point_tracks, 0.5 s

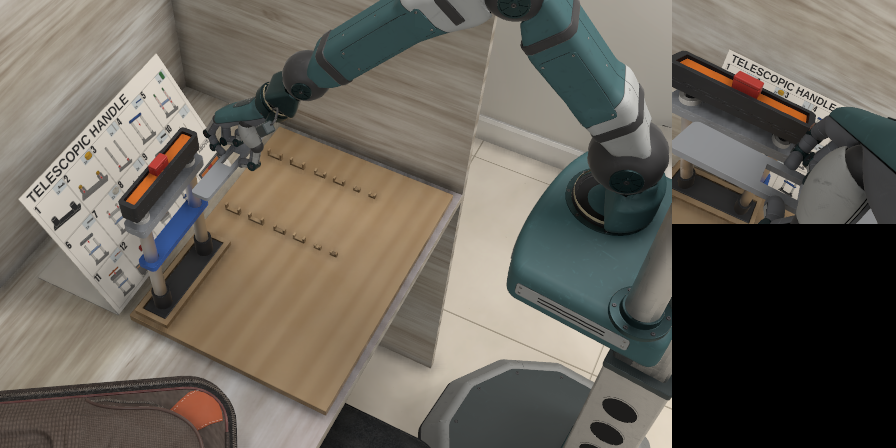R -175 -104 1509, -14 78 60, -82 -43 36, 18, tips 17 24 107, 17 68 108, 6 45 63. Base. Camera 1456, 1 -62 -79
0: (236.5, 99.2, 1.436)
1: (239.8, 165.8, 1.502)
2: (222.0, 156.6, 1.516)
3: (0.017, 0.024, 0.107)
4: (0.017, 0.068, 0.108)
5: (0.006, 0.045, 0.063)
base: (0.000, 0.000, 0.000)

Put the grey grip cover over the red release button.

0: (169.9, 86.6, 1.385)
1: (176.1, 155.6, 1.450)
2: (165.0, 150.7, 1.459)
3: (0.018, 0.028, 0.105)
4: (0.018, 0.061, 0.105)
